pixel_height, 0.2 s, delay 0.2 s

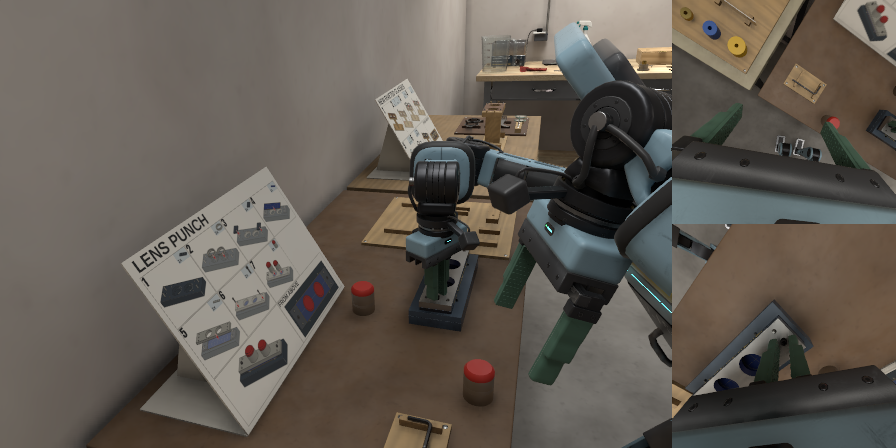R 149 497 807, 0 100 0, -77 0 -64, 14. L 164 311 422, -34 94 2, 3 -1 100, 110. Base. Camera 556, -3 40 92, 100 7 0

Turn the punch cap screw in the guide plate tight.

R436290057500395501500 L523328245 B500500500
